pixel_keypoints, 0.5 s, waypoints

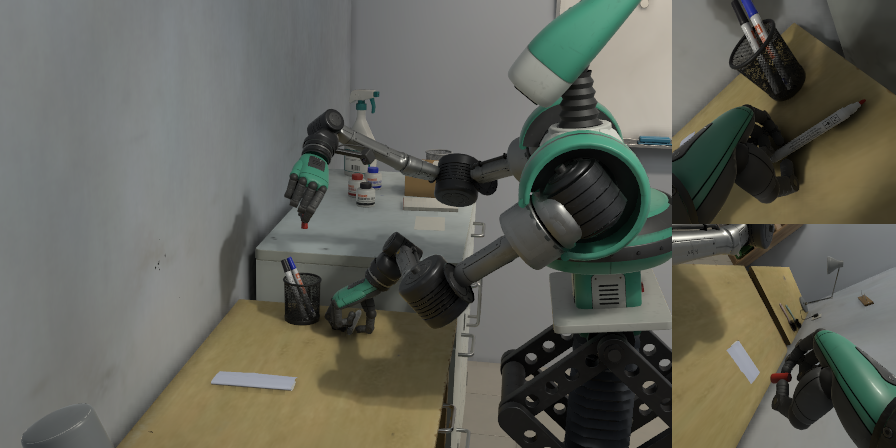R -67 -1 1851, -37 93 6, 11 11 -99, 1, tips 17 34 107, 19 55 108, 6 45 63, -10 43 56, -22 42 50. L 30 230 1986, -2 96 27, 98 7 -18, 10, tips 17 -29 106, 18 -64 107, 6 -43 74, -10 -40 66, -21 -39 60. Camera 753, 1 -96 -27

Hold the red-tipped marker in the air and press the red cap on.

R487412500464497499465499502t501506497i501493495m500500501r500499500l500500500 L515583500518665501508663500t500495500i500507500m500500499r500500500l500500500
